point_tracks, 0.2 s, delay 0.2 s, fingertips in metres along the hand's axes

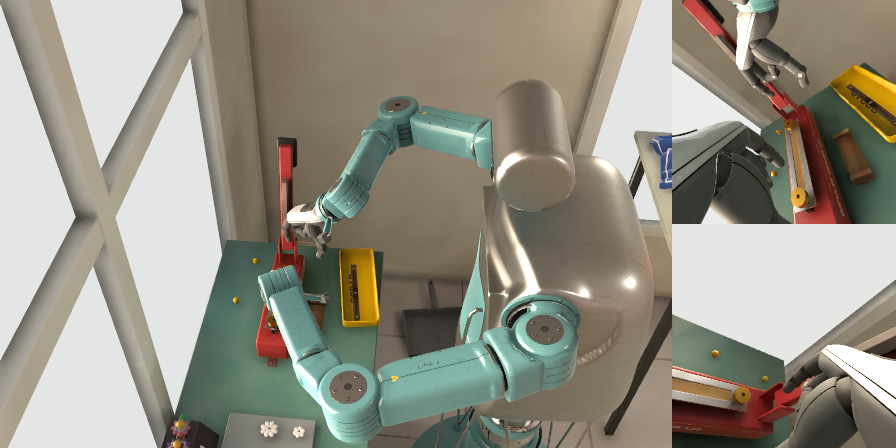R -72 48 1605, -1 71 70, -82 -41 40, 47, tips 15 4 123, 15 89 125, 6 43 74. L -109 178 1487, -1 71 70, 23 69 -69, 48, tips 15 -4 123, 15 -91 125, 6 -43 74. Base. Camera 2119, 0 -71 -70
0: (301.7, 205.5, 1.521)
1: (315.0, 250.6, 1.592)
2: (291.0, 238.1, 1.619)
3 thumb: (0.015, 0.004, 0.123)
4 index: (0.015, 0.089, 0.125)
5 middle: (0.006, 0.043, 0.074)
10: (280.0, 270.3, 1.402)
11: (285.5, 321.4, 1.463)
12: (279.7, 296.2, 1.510)
13 thumb: (0.015, -0.004, 0.123)
14 index: (0.015, -0.091, 0.125)
15 middle: (0.006, -0.043, 0.074)
base: (0.000, 0.000, 0.000)

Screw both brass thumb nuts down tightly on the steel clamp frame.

0: (330.4, 192.6, 1.499)
1: (344.6, 237.7, 1.573)
2: (316.7, 227.7, 1.594)
3 thumb: (0.016, 0.002, 0.124)
4 index: (0.016, 0.091, 0.126)
10: (310.6, 273.8, 1.345)
11: (318.5, 326.5, 1.406)
12: (306.3, 301.3, 1.452)
13 thumb: (0.015, -0.003, 0.125)
